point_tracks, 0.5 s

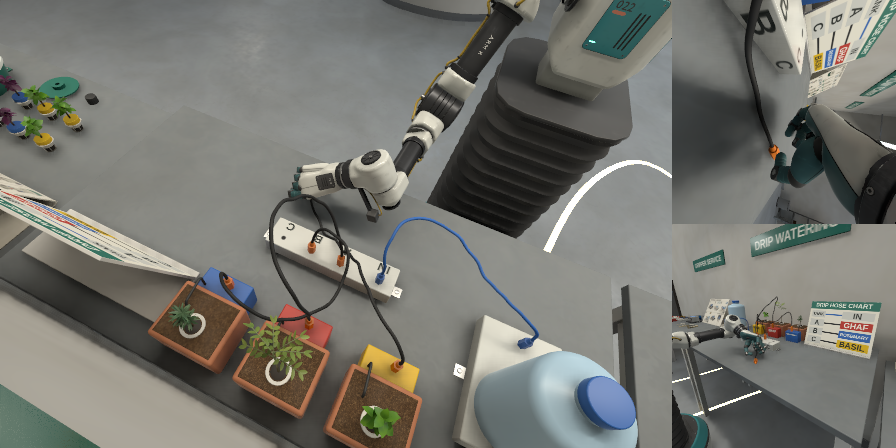R -78 -99 843, -38 -18 91, -89 33 -31, 16, tips 17 25 107, 17 69 108, 7 43 74, -10 40 66, -21 39 59. Base. Camera 681, 9 -55 -83
0: (320.7, 188.1, 0.734)
1: (310.9, 182.3, 0.849)
2: (298.1, 186.4, 0.838)
3: (0.017, 0.025, 0.107)
4: (0.017, 0.069, 0.108)
5: (0.007, 0.043, 0.074)
6: (-0.010, 0.040, 0.066)
7: (-0.021, 0.039, 0.059)
base: (0.000, 0.000, 0.000)

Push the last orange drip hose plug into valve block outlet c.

0: (322.9, 194.0, 0.731)
1: (310.8, 182.0, 0.840)
2: (297.9, 186.4, 0.829)
3: (0.017, 0.025, 0.106)
base: (0.000, 0.000, -0.001)
